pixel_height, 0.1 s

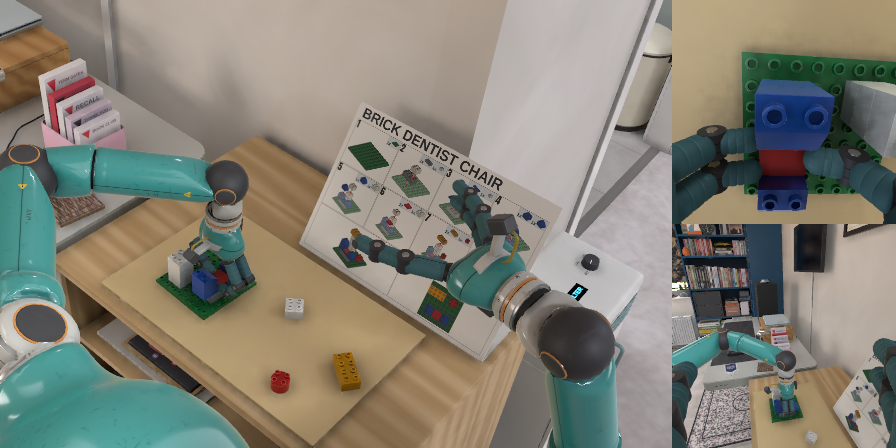R 152 638 728, -61 7 79, 79 -3 61, 126, tips 0 -75 146, 12 74 147, -12 74 147. L -106 1101 1056, -5 100 4, -75 -7 66, 26, tips 0 21 128, 12 -21 130, -12 -22 129. Base. Camera 1140, 6 67 74, 100 -9 0

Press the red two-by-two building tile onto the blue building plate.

R415218502500500500500t500500500 L217281036499500501485t500496499i500504500m500504499 B500500500
